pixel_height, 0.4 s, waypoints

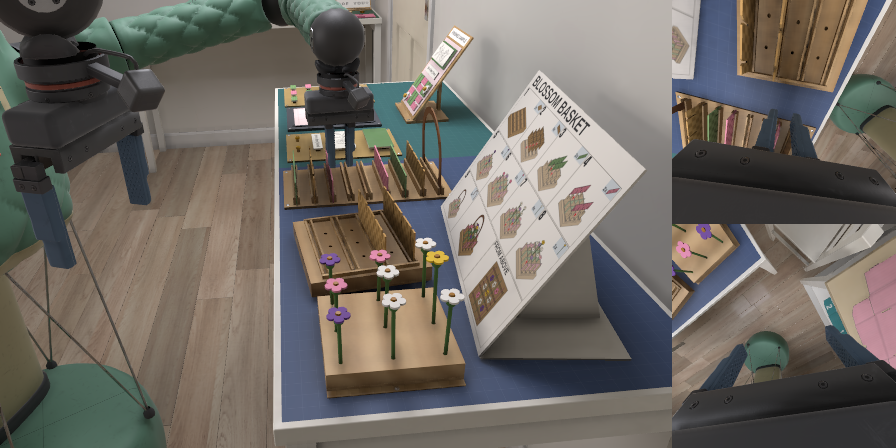R -225 249 469, 0 100 0, -26 0 -97, 110. L -3 389 938, 0 100 0, -99 0 -15, 19. Camera 516, -1 48 87, 100 3 0

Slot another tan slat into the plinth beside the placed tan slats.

R103218267 L310139110500507500500
